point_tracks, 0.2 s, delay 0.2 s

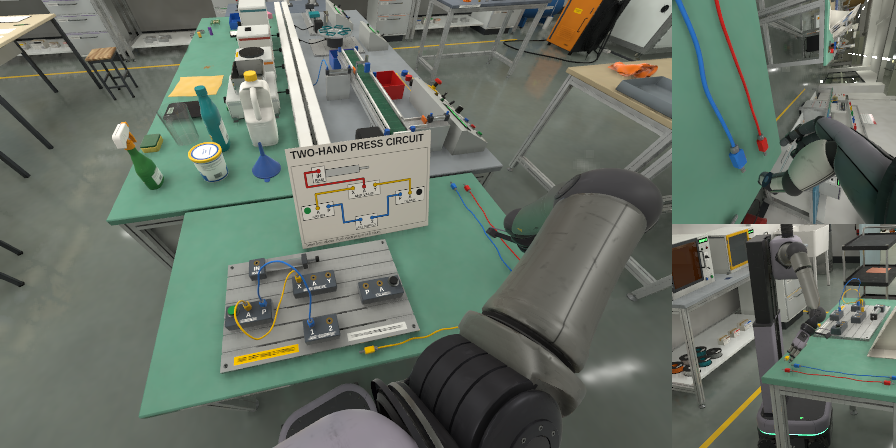R 541 142 668, 12 94 33, 97 -18 17, 29, tips 13 11 104, 13 67 105, 5 37 62, -9 34 55. Base. Camera 669, 0 -62 -79
0: (546.1, 234.8, 0.628)
1: (531.2, 278.5, 0.663)
2: (546.4, 274.6, 0.672)
3: (0.013, 0.011, 0.104)
4: (0.013, 0.067, 0.105)
5: (0.005, 0.037, 0.062)
6: (-0.009, 0.034, 0.055)
base: (0.000, 0.000, 0.000)

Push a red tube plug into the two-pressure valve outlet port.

0: (554.6, 238.8, 0.630)
1: (539.5, 282.3, 0.665)
2: (555.4, 278.7, 0.671)
4: (0.013, 0.068, 0.105)
